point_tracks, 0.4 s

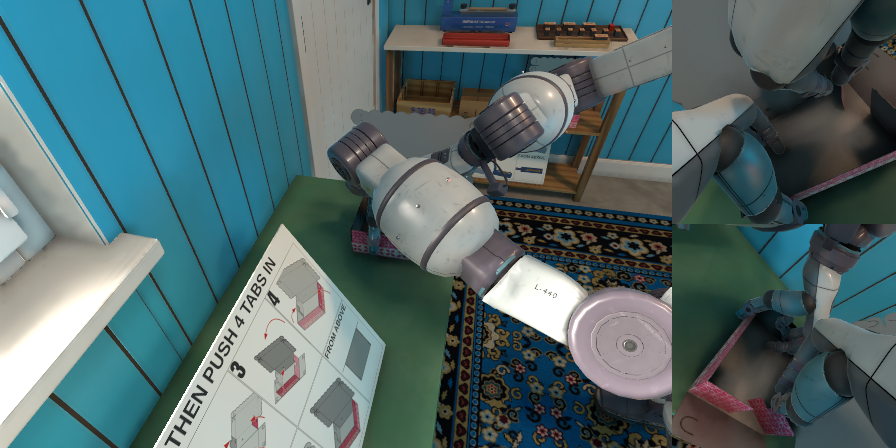R 202 -39 864, 19 52 83, -94 -15 31, 0, tips 23 44 153, 25 65 155, 9 56 78. L 90 18 892, 2 86 50, -22 49 -84, 50, tips 22 -5 153, 22 -95 153, 9 -54 87. Base. Camera 1391, -8 -73 -68
0: (430.7, 168.8, 0.764)
1: (435.4, 205.1, 0.860)
2: (425.8, 203.8, 0.867)
3: (0.023, 0.044, 0.153)
4: (0.025, 0.065, 0.155)
5: (0.009, 0.056, 0.078)
10: (378.0, 181.2, 0.831)
11: (373.7, 239.9, 0.863)
12: (378.2, 223.5, 0.921)
13: (0.022, -0.005, 0.153)
14: (0.022, -0.095, 0.153)
15: (0.009, -0.054, 0.087)
base: (0.000, 0.000, 0.000)

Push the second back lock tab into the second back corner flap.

0: (458.3, 164.3, 0.742)
1: (453.8, 198.4, 0.847)
2: (434.8, 194.3, 0.853)
3: (0.021, 0.028, 0.153)
4: (0.023, 0.086, 0.155)
5: (0.009, 0.054, 0.089)
10: (377.7, 189.5, 0.849)
11: (374.2, 245.5, 0.882)
12: (377.5, 233.6, 0.928)
13: (0.022, -0.017, 0.153)
14: (0.022, -0.096, 0.154)
15: (0.009, -0.054, 0.083)
